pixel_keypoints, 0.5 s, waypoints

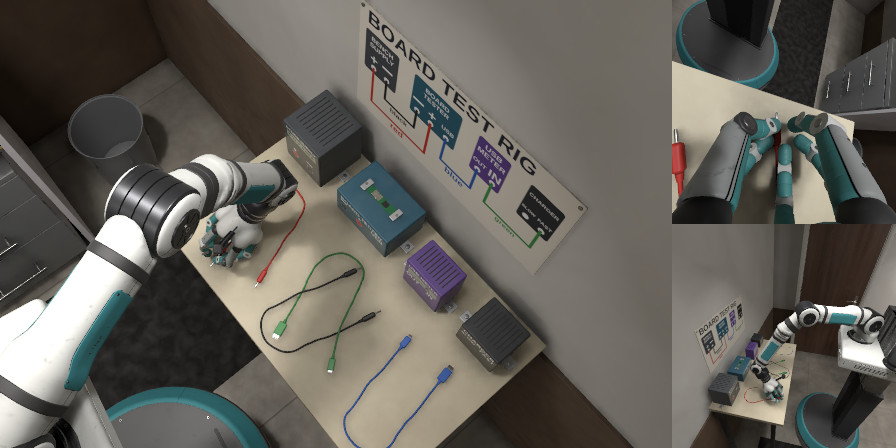R -248 56 1439, -53 53 66, -14 -83 55, 24, tips 0 -20 147, 20 -6 147, 12 16 147, -11 17 147, -19 -8 147. Base. Camera 1369, -1 -39 -92

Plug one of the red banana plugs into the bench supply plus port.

R407494501382544505381533496t500510497i488504495m492489495r507489495l512505495 B500500500
